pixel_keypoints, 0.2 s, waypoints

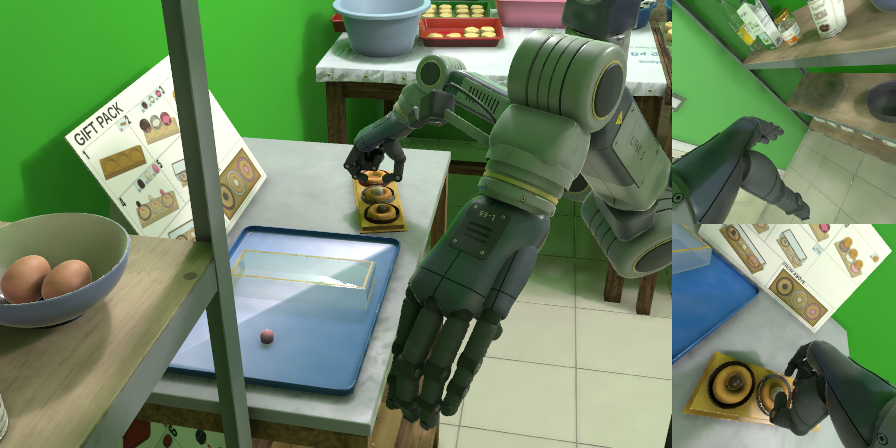R 73 -75 1489, 4 86 50, -98 -8 21, 13, tips 17 27 107, 17 67 108, 6 43 74, -10 40 64, -22 40 57. L 91 110 650, 4 87 50, 70 -38 60, 96, tips 15 12 123, 21 -106 124, 4 -106 125, -13 -107 122, -28 -104 102. Base. Camera 726, -4 -87 -50

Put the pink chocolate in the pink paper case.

R518372444530467446509465447t500499499i500500500m500500501r500500502l500500501 L617511499654653499565757501 B501500500
